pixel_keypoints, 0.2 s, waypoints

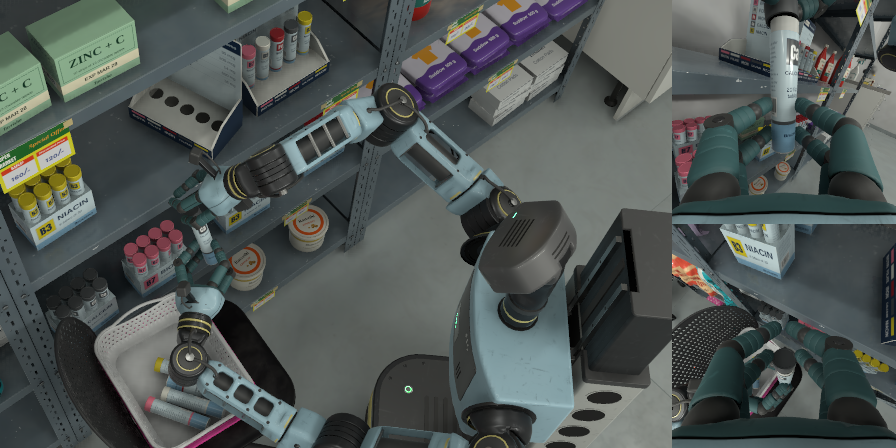R -266 -36 1618, -74 23 63, 28 -74 61, 3, tips 19 -10 132, 19 9 131, -19 21 133, -19 -20 133. L -238 50 1704, 10 -89 45, 98 0 -21, 19, tips 19 17 130, 19 -18 131, -19 -18 131, -19 17 131. Camera 2256, 9 -53 -84

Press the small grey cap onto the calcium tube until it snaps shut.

R395443500349475501353464499i500500500m500491498r500509497 L361628500378538501366538499t500480492i500536479m500535479r500468482
